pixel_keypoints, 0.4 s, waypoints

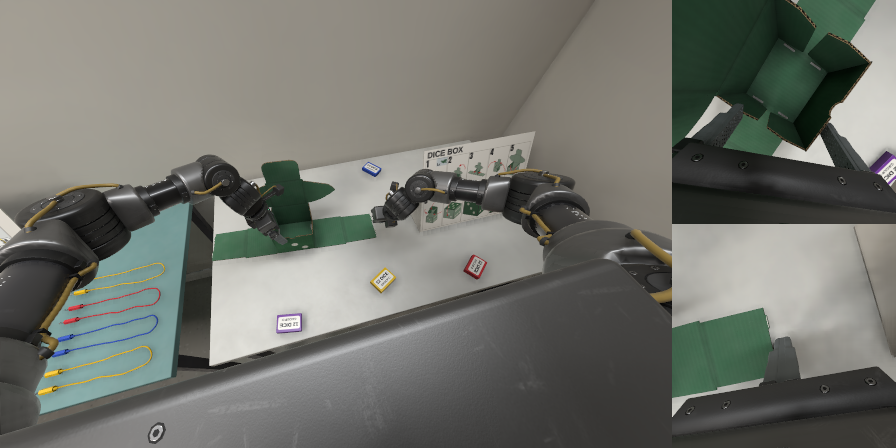R 170 -15 868, -9 21 97, 99 -10 11, 0. L -197 11 766, 19 39 90, 49 76 -43, 105. Base. Camera 765, 0 -55 -84

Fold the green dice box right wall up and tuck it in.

R552486523539498519546496521 L422481509448529502433483511 B500500500
